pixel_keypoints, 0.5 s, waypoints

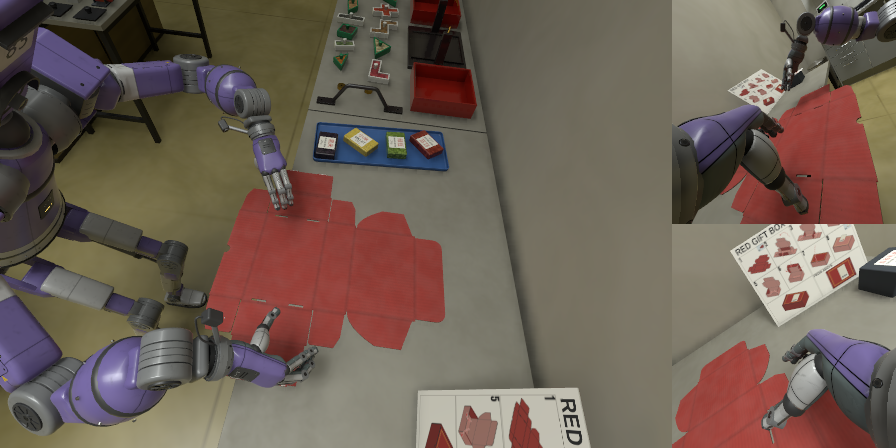R -79 206 619, 40 -25 88, 68 73 -10, 87, tips 15 -5 124, 21 95 127, 4 99 125, -12 100 122. L -158 -77 841, 8 78 62, -39 -55 74, 96, tips 15 12 123, 21 -105 125, 4 -106 125, -12 -106 122. Base. Camera 1528, 6 -55 -83

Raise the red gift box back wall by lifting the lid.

R418726502438630502478698501t500500500i500504498r500501500 L428389501432438501444471501t500500500i500499500m500500500r500500500 B483499501
